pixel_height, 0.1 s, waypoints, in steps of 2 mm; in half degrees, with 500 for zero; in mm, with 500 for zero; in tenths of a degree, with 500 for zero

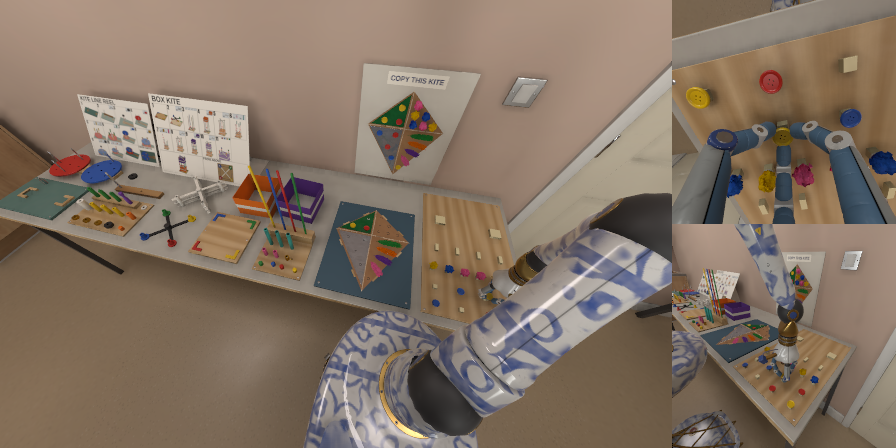R 512 740 257, 0 100 0, -56 0 83, 20, tips 0 -19 146, 14 8 147, -16 9 146. Base. Camera 1520, 0 80 60, 100 0 0

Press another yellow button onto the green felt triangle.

R491293398500501500485t500506498i492496496m508496496 B500501500
